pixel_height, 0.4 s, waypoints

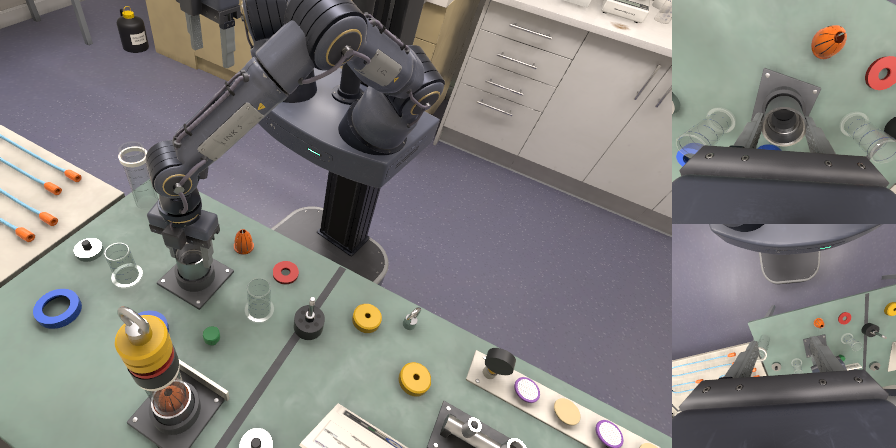R -180 393 749, 0 100 0, 79 0 -62, 74. L -198 682 494, 0 100 1, 96 0 -26, 58. Camera 762, 9 74 66, 99 -12 0

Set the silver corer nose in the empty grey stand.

R211050369 L192261057500500500489
